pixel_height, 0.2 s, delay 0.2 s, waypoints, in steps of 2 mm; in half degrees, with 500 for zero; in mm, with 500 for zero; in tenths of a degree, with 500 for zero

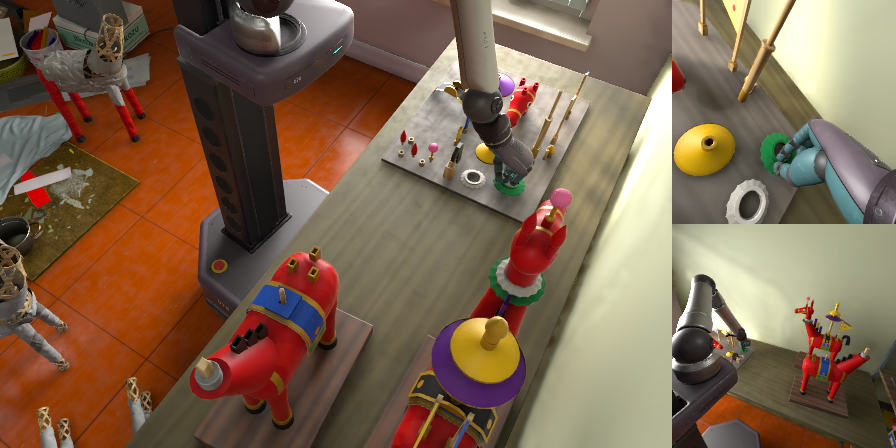R 381 950 805, -9 100 2, 97 9 -23, 0, tips 15 39 125, 17 54 126, 7 44 64, -10 42 57, -22 41 52. Base. Camera 1672, 0 81 58, 100 0 0

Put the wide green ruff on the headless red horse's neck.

R503175364500500500500t501507498i500493498m500500500r501500499l501499501 B500500500
